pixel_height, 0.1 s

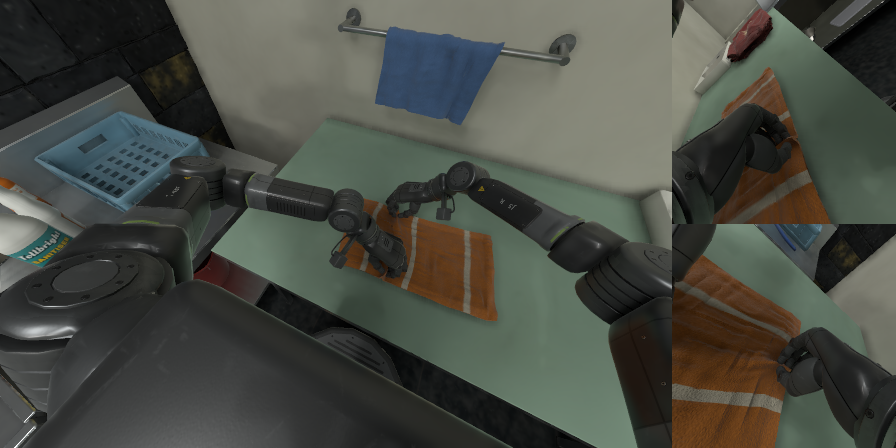R 186 562 405, -3 100 2, -88 -4 47, 3, tips 17 44 119, 21 61 123, 4 64 123, -12 64 122, -28 66 109. L 117 562 225, 5 100 -2, -93 5 37, 4, tips 16 -44 119, 21 -61 123, 4 -64 123, -12 -65 122, -28 -67 109. Base. Head 26 54. Camera 576, -1 83 55, 100 2 0

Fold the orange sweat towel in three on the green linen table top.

R399215014500500500497t501510496i499492498m500495499r500496500l500496500 L383270014500500499496t501489496i500510497m500505500r500504500l500504500 B500500500
